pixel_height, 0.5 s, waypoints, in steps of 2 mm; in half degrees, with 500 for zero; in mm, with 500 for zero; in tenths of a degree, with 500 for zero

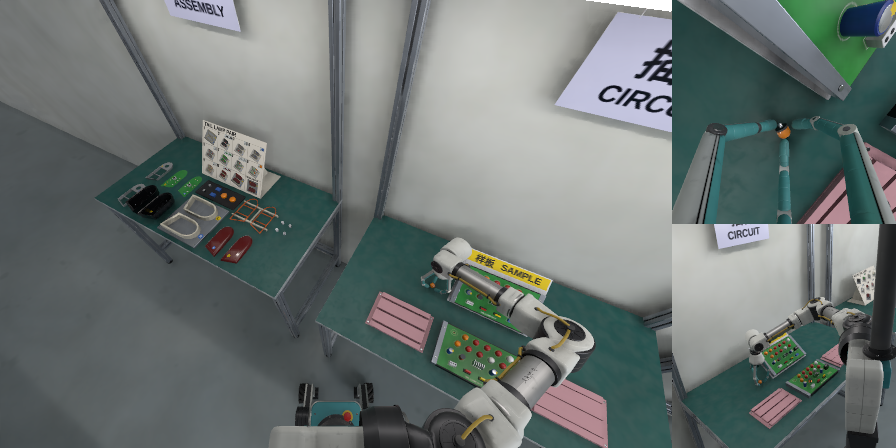R 409 1110 472, 0 100 0, -48 0 -88, 27, tips 0 -19 198, 17 10 198, -18 11 198. Base. Camera 1881, 0 81 58, 100 1 0

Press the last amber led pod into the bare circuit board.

R433283393502502496502t500499500i501500501m499501501 B500500500
